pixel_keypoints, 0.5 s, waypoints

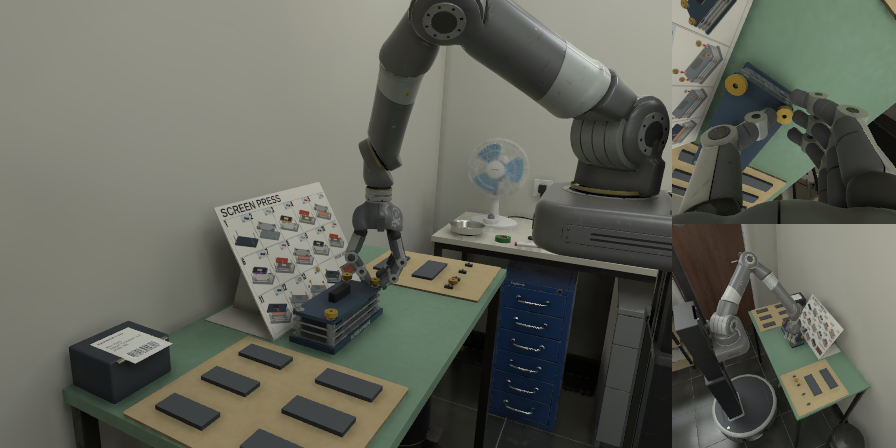R 90 117 1103, -2 97 25, 100 1 4, 20, tips 0 -22 175, 30 16 177, 0 21 179, -30 17 177. Base. Camera 481, 2 -97 -24

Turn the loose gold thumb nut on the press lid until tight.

R540500500535572510541578490t500505499i500500500m500493498r500501500 B500500500
